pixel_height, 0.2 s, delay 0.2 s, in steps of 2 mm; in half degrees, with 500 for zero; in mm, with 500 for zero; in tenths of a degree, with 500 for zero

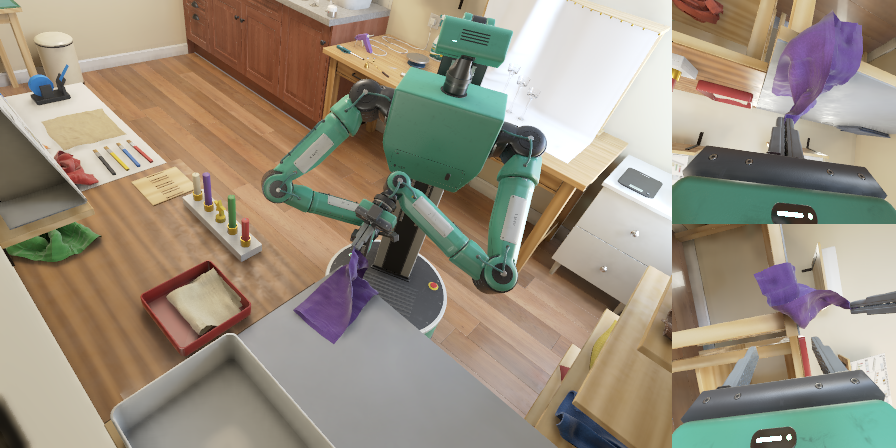R 196 958 900, -40 1 -91, -1 -100 0, 79. L 175 807 809, -49 54 -69, 83 4 -56, 2. Base. Camera 1727, 10 67 74, 99 -14 0

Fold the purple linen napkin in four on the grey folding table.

R353257385500500500500 L352240464503497496499 B500500500
